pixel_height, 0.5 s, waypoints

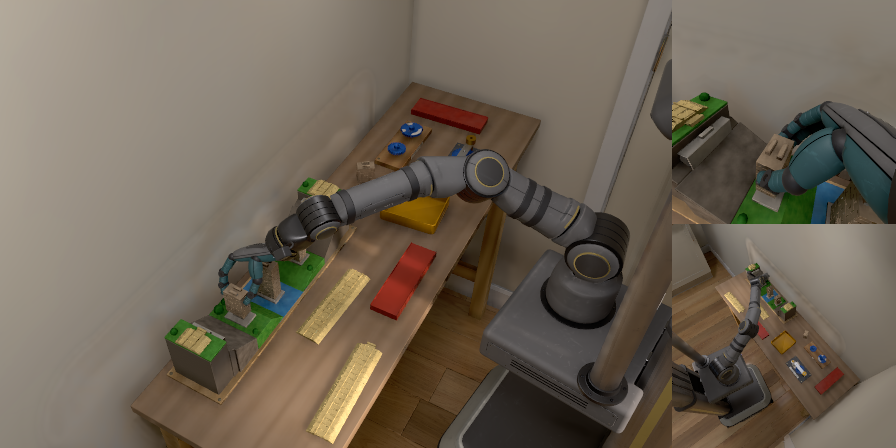R -200 987 803, -31 79 -53, -86 0 51, 35, tips 14 14 104, 17 62 105, 3 62 105. Base. Camera 1095, -1 71 70, 100 2 0

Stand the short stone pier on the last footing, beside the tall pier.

R236296097500499500485t501513498i500492499m500496499 B500500500
